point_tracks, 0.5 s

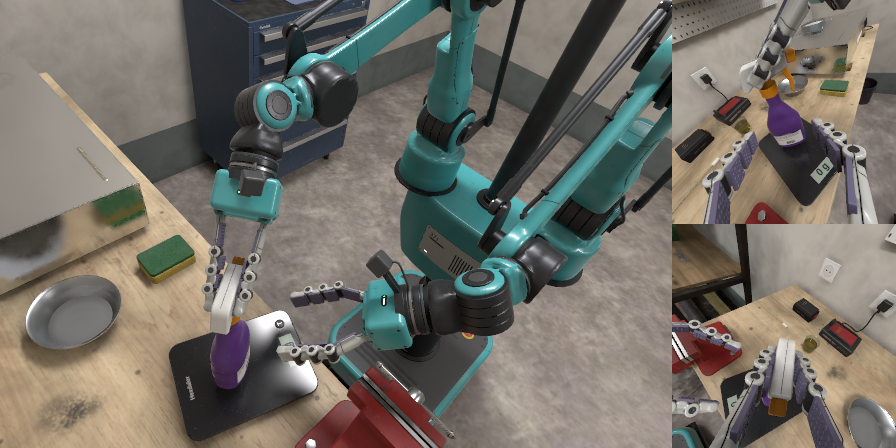R -141 96 545, -18 98 -8, -98 -19 -2, 23. L -57 143 597, -94 18 29, 11 -65 76, 80. Camera 726, 14 -68 -72
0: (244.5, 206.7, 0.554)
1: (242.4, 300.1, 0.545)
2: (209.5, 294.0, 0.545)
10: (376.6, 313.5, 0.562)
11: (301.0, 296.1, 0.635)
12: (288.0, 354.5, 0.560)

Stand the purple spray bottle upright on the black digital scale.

0: (244.8, 212.3, 0.564)
1: (233.9, 302.6, 0.555)
2: (219.0, 299.8, 0.555)
10: (376.6, 313.2, 0.562)
11: (301.0, 296.0, 0.635)
12: (288.0, 354.2, 0.560)
